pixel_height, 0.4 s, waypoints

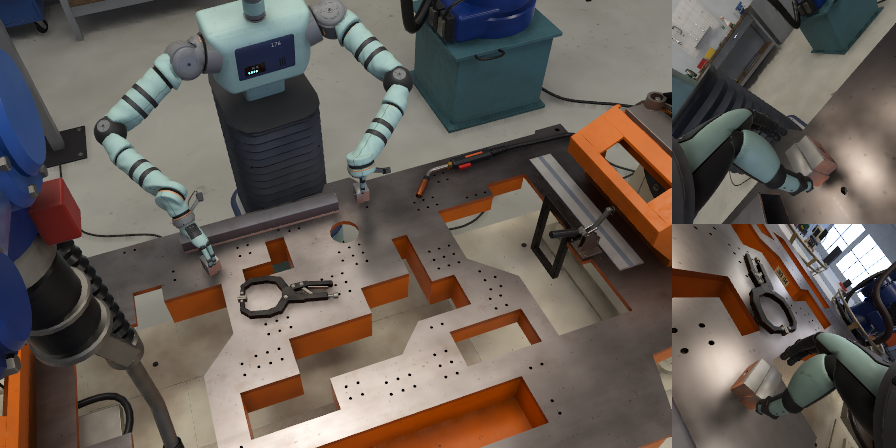R -466 1363 1114, 0 100 1, 60 1 -80, 61, tips 13 4 105, 18 77 106, 4 79 105. L -10 1363 1385, 0 100 1, 22 1 -98, 63, tips 13 -3 105, 18 -78 106, 3 -79 105. Base. Camera 1435, -5 75 66, 100 6 0

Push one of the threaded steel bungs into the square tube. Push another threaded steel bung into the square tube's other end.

R208261033499500500506t500495500i500501500m500500500 L359190034500500501502t500502499i500500500m500501500 B500500500
